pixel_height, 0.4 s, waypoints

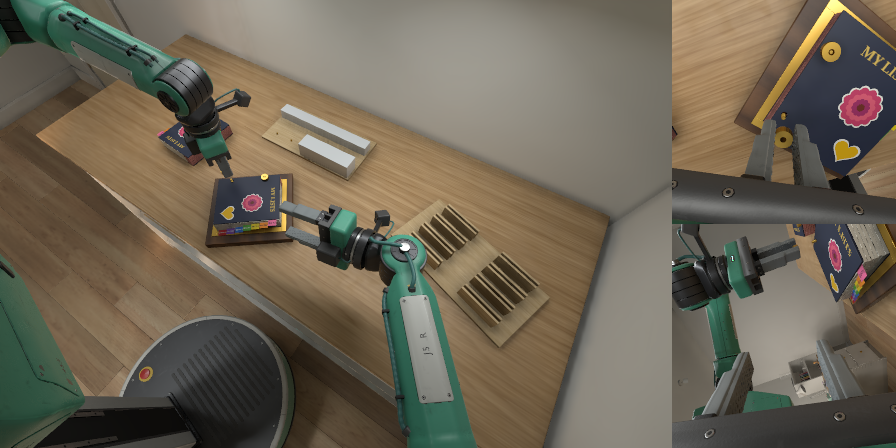R -95 489 280, -90 9 43, 1 98 -18, 60. L -267 557 460, 1 100 -2, 45 -2 -89, 16. Base. Camera 659, -2 87 49, 100 3 0

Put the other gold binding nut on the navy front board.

R289220170 L226169093500500500497 B500500500
